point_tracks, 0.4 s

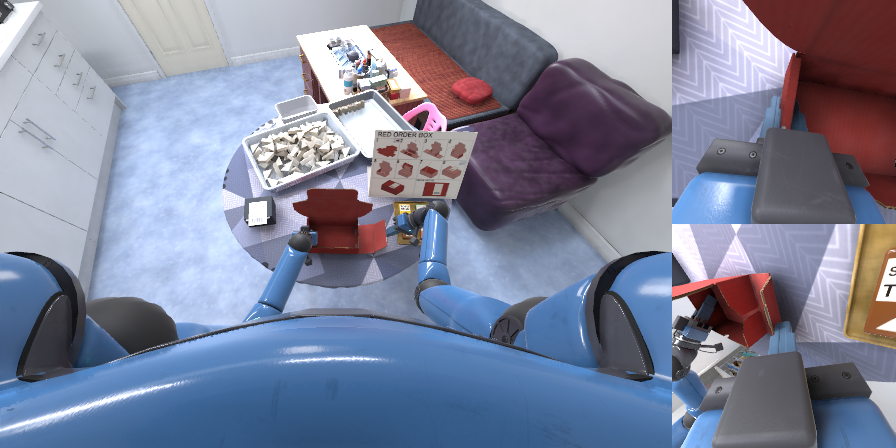R 208 39 923, -61 36 70, 79 30 54, 0. L -119 41 967, 1 -13 99, 100 1 -1, 13. Base. Head 0 62. Camera 897, 0 -47 -88
0: (410.2, 221.8, 0.839)
1: (383.8, 231.8, 0.918)
2: (387.0, 233.1, 0.928)
10: (303.4, 238.1, 0.848)
11: (311.4, 232.6, 0.967)
12: (303.6, 232.5, 0.967)
base: (0.000, 0.000, 0.000)
head: (-0.001, 1.082)

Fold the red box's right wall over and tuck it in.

0: (406.1, 221.5, 0.840)
1: (380.0, 231.5, 0.918)
2: (383.5, 233.0, 0.929)
10: (303.3, 239.1, 0.855)
11: (310.8, 232.9, 0.973)
12: (304.1, 232.9, 0.973)
